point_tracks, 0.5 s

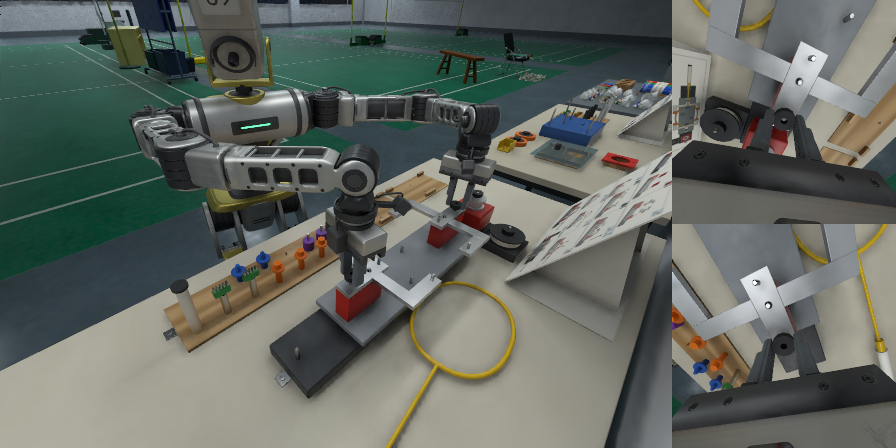R 30 91 563, -1 81 59, 54 50 -68, 27. L 308 -56 777, -1 81 58, -80 -36 48, 27. Base. Camera 559, 1 -81 -58
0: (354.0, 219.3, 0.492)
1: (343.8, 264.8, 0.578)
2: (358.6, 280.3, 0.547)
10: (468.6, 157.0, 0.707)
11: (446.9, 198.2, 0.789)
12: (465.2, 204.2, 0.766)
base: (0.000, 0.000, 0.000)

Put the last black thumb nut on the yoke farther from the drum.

0: (353.6, 223.3, 0.497)
1: (347.5, 271.9, 0.575)
2: (354.1, 278.9, 0.561)
10: (468.5, 157.5, 0.707)
11: (452.0, 200.4, 0.782)
12: (459.8, 202.9, 0.772)
